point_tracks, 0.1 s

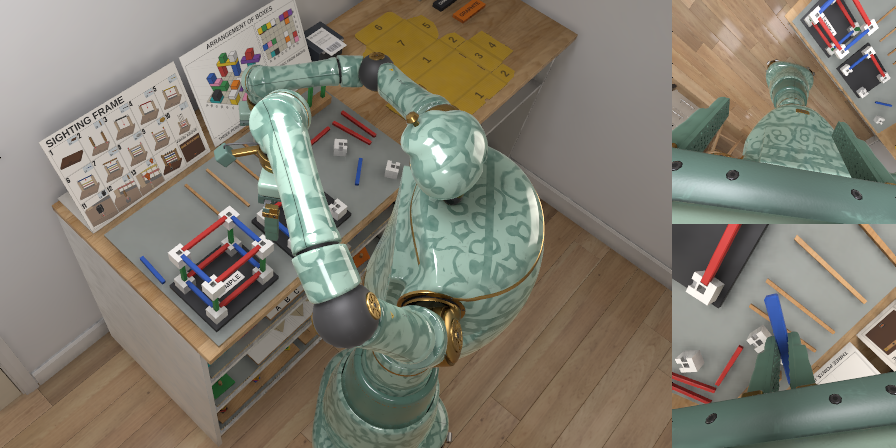R -203 -236 1850, -8 55 83, -99 7 -14, 11. L -95 -33 1142, -8 55 83, 14 -82 56, 110. Base. Camera 1612, 9 -55 -83
0: (259.7, 105.2, 1.751)
1: (265.9, 135.7, 1.853)
2: (254.5, 136.3, 1.848)
10: (279.0, 158.2, 1.042)
11: (285.2, 173.1, 1.178)
12: (270.4, 235.4, 1.106)
base: (0.000, 0.000, 0.000)

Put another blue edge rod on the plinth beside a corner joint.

0: (259.6, 105.2, 1.751)
1: (263.8, 135.8, 1.852)
2: (256.4, 136.2, 1.849)
10: (278.7, 157.9, 1.043)
11: (285.0, 172.9, 1.179)
12: (270.2, 235.1, 1.106)
base: (-0.022, -0.032, 0.032)
